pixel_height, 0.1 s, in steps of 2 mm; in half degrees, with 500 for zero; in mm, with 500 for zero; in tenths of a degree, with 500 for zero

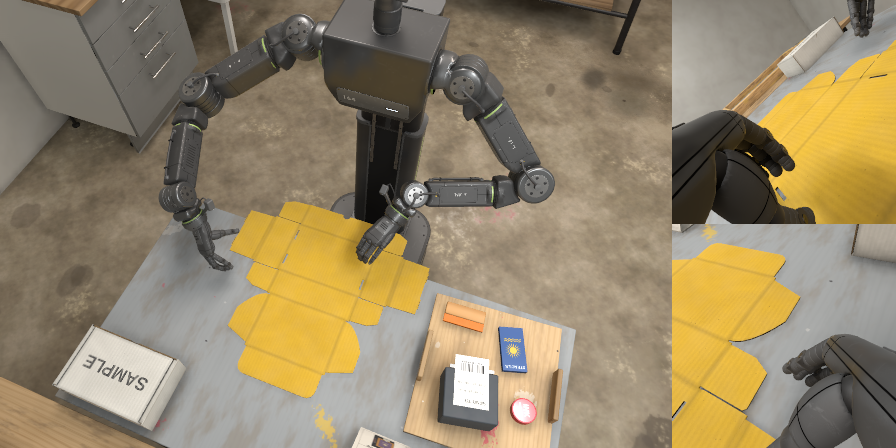R -290 1184 655, 69 71 17, -18 39 -90, 81, tips 13 -11 103, 17 86 105, 3 89 105, -11 90 102, -24 88 86. L 65 1198 656, -29 93 -21, 64 36 68, 35, tips 13 -14 104, 17 -59 105, 3 -63 105, -10 -66 102, -23 -67 92. Base. Camera 2109, -1 85 53, 100 1 0

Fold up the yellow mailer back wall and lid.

R230252464505512481500t500500500i500503499m500500500r500500500l500500500 L354240456492499512492t500496500i500504500m500505500r500505500l500504500 B500500500
